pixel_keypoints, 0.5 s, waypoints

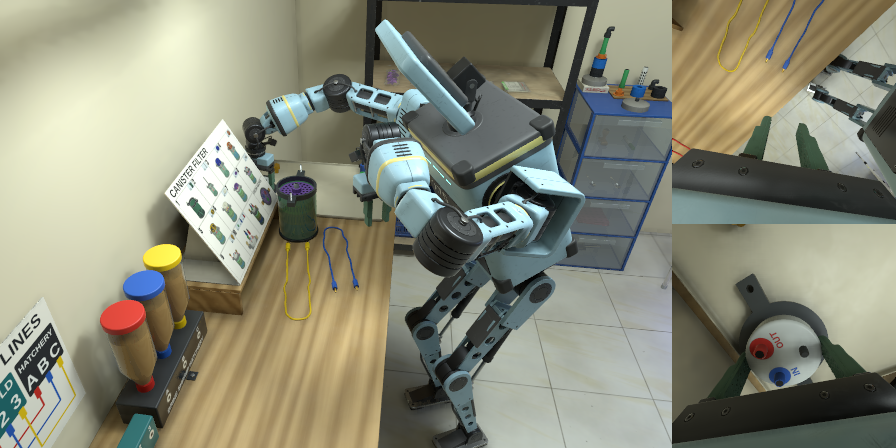R -273 -141 1835, 0 82 58, 93 22 -31, 91. L 98 -14 1237, 0 82 58, 91 -24 34, 36. Base. Camera 977, 0 -82 -57

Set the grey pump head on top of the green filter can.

R420378486410421486434429488 L542425500 B500500500
